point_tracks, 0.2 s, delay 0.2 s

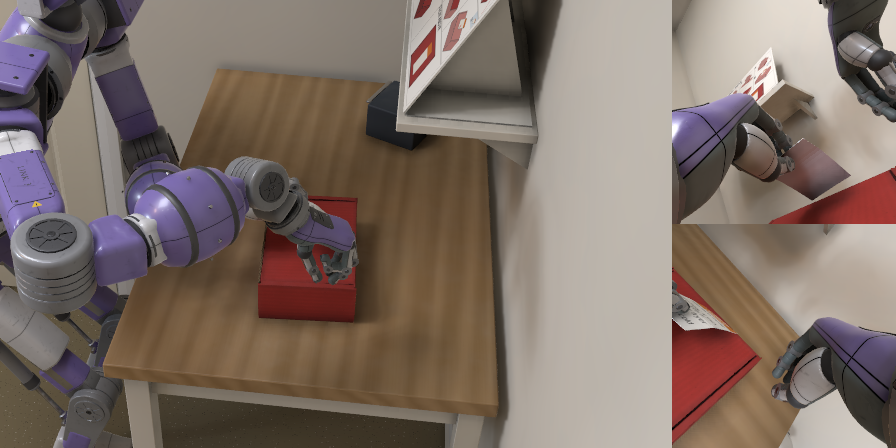R -17 75 1456, -4 78 62, 97 -13 22, 6, tips 15 37 124, 24 58 125, 6 58 125, -10 40 66. L -57 -24 1557, 87 29 39, -47 74 49, 0, tips 15 -40 123, 23 -52 124, 6 -52 124, -10 -43 56. Base. Camera 1892, 4 -78 -63
0: (326.0, 209.8, 1.381)
1: (315.2, 273.9, 1.453)
2: (332.0, 271.5, 1.459)
3: (0.015, 0.037, 0.124)
4: (0.024, 0.058, 0.125)
5: (0.006, 0.058, 0.125)
6: (-0.010, 0.040, 0.066)
10: (231.2, 185.3, 1.510)
11: (296.6, 212.9, 1.562)
12: (302.1, 203.6, 1.552)
13: (0.015, -0.040, 0.123)
14: (0.023, -0.052, 0.124)
15: (0.006, -0.052, 0.124)
16: (-0.010, -0.043, 0.056)
base: (0.000, 0.000, 0.000)

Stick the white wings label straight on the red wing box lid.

0: (325.9, 209.9, 1.381)
1: (315.0, 273.8, 1.453)
2: (331.9, 271.4, 1.458)
4: (0.024, 0.057, 0.125)
10: (221.3, 198.5, 1.528)
11: (286.1, 225.7, 1.579)
12: (291.6, 216.7, 1.570)
13: (0.015, -0.047, 0.121)
14: (0.023, -0.048, 0.123)
15: (0.006, -0.049, 0.123)
